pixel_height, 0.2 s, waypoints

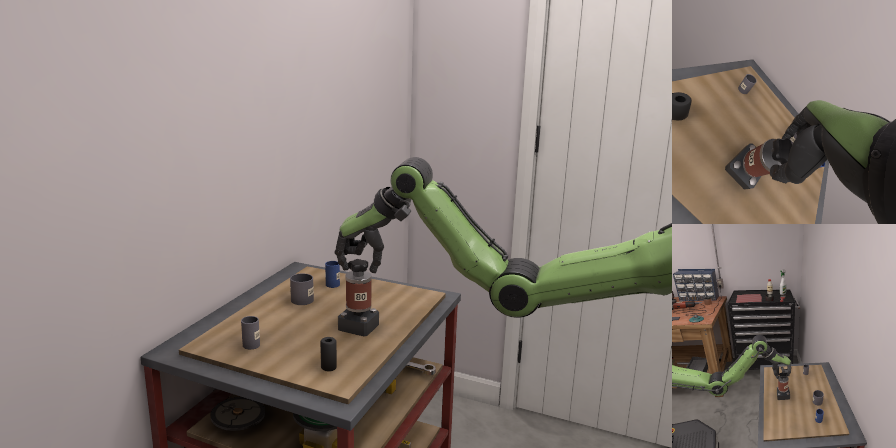R 42 495 1247, 4 99 15, -96 -1 27, 25, tips 15 19 124, 16 76 125, 6 43 73, -10 40 65. Base. Camera 647, 0 31 95, 100 1 0

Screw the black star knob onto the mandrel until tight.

R358266150535458498493t500504500i499495500m500500501r500500501
